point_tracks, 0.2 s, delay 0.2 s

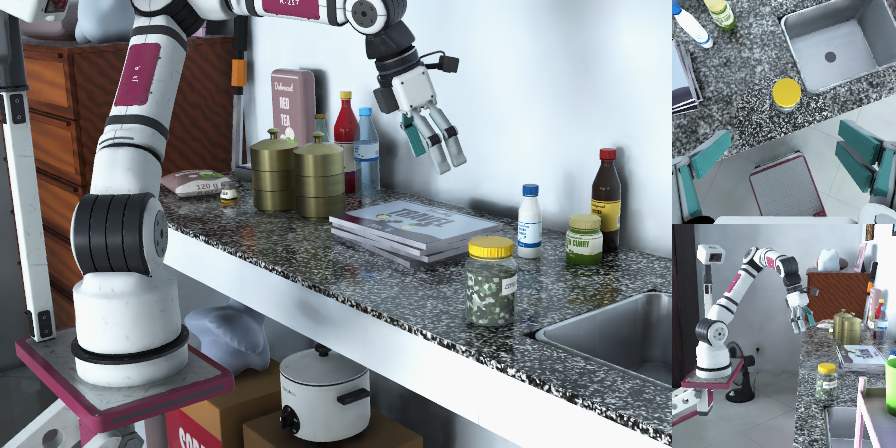R 149 -94 1342, 38 87 31, 26 22 -94, 120. Camera 517, -4 -97 -26
0: (406.4, 86.7, 1.304)
1: (418.3, 153.3, 1.407)
2: (452.5, 168.1, 1.276)

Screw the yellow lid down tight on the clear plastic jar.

done
